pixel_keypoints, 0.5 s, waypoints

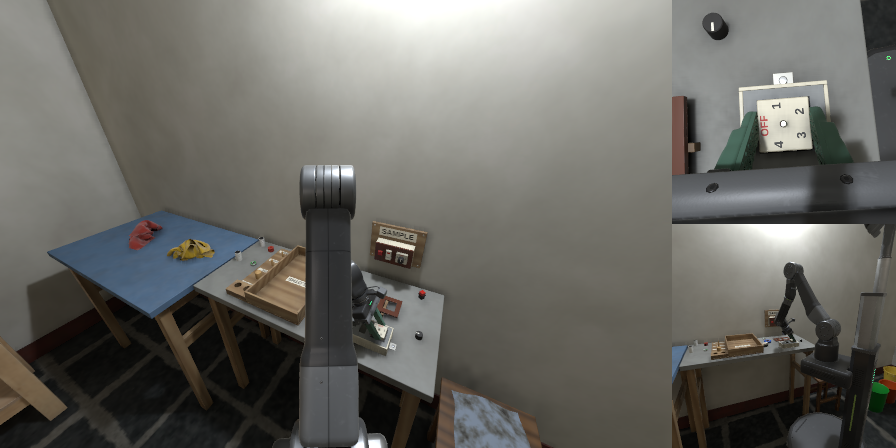R 141 346 765, 48 86 19, -44 42 -79, 44. Base. Camera 720, 0 -88 -47

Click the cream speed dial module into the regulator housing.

R525615503543648497539667510 B500500500
